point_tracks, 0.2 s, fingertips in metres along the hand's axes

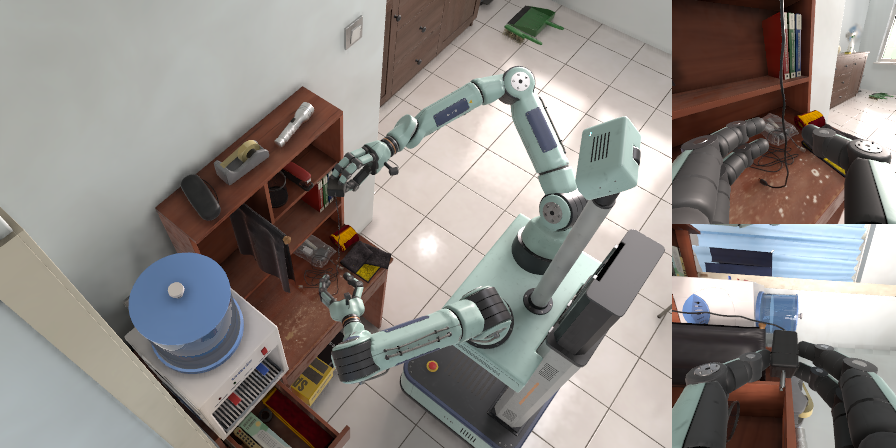R 14 -119 1673, -74 57 -35, -1 -54 -84, 27, tips 0 -26 176, 15 24 177, -15 23 177. L 4 191 2004, -24 -65 72, 97 -22 12, 45, tips 0 35 176, 15 -33 178, -15 -32 178. Camera 2614, -2 -54 -84
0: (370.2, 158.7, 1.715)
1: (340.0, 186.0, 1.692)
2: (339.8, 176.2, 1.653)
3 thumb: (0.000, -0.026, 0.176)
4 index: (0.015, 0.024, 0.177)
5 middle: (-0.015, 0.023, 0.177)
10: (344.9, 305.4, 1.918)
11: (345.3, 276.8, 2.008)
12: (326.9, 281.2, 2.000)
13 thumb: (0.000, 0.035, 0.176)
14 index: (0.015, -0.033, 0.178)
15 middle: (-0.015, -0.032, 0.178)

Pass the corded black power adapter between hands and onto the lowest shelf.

0: (370.2, 158.6, 1.715)
1: (339.9, 184.4, 1.686)
2: (339.9, 177.7, 1.659)
3 thumb: (0.000, 0.000, 0.165)
4 index: (0.015, 0.003, 0.169)
5 middle: (-0.015, 0.002, 0.170)
10: (345.2, 306.0, 1.917)
11: (344.7, 277.6, 2.007)
12: (328.3, 281.4, 2.000)
13 thumb: (0.000, 0.031, 0.176)
14 index: (0.015, -0.029, 0.178)
15 middle: (-0.015, -0.027, 0.178)
